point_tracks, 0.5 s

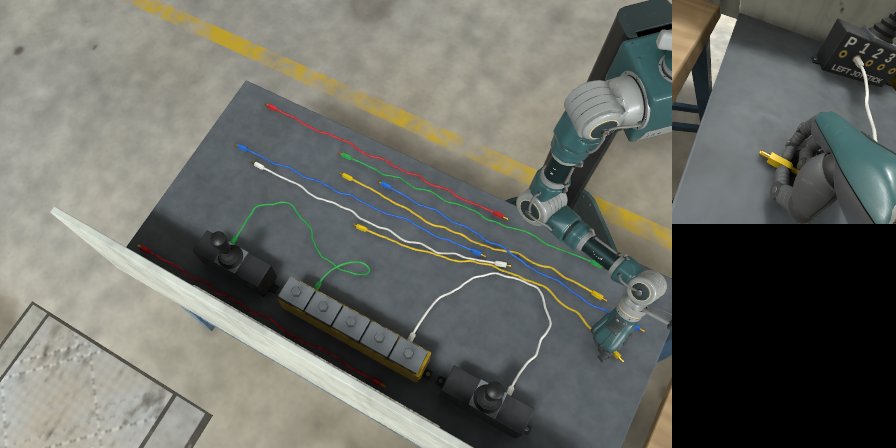R 701 325 1713, 25 54 81, -79 59 -15, 0, tips 18 35 106, 18 57 108, 6 43 65, -9 41 58, -21 40 52. Base. Camera 1760, -9 -38 -92
0: (615.4, 331.5, 1.616)
1: (614.1, 348.4, 1.715)
2: (608.4, 353.3, 1.711)
3: (0.018, 0.035, 0.106)
4: (0.018, 0.057, 0.108)
5: (0.006, 0.043, 0.065)
6: (-0.009, 0.041, 0.058)
7: (-0.021, 0.040, 0.052)
base: (0.000, 0.000, 0.000)

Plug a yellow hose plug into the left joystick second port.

0: (612.6, 327.2, 1.567)
1: (615.4, 344.5, 1.662)
2: (608.1, 348.4, 1.663)
3: (0.021, 0.057, 0.091)
4: (0.023, 0.036, 0.093)
5: (0.006, 0.044, 0.063)
6: (-0.010, 0.042, 0.056)
7: (-0.021, 0.041, 0.052)
